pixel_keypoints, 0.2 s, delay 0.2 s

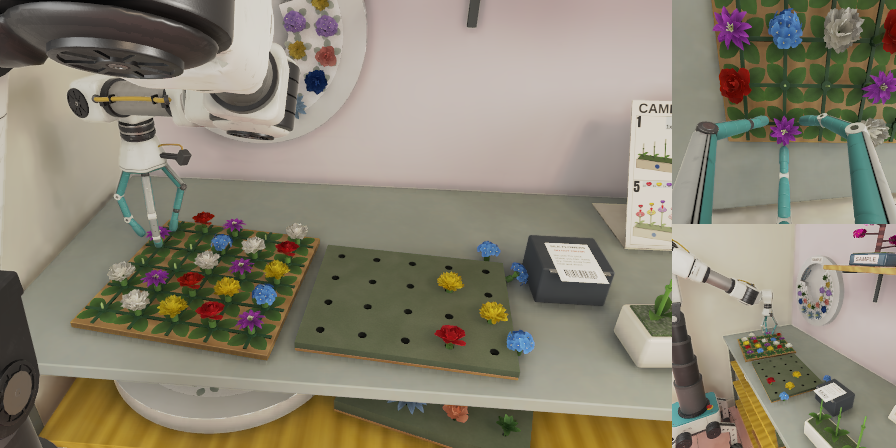R -352 18 1045, -1 86 52, -66 38 -65, 53, tips 0 -33 200, 28 16 199, -28 17 200. Base. Camera 604, 1 -86 -52

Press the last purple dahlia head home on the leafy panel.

R310427497339497499303521495t500500500i501500500m498501500 B500500500
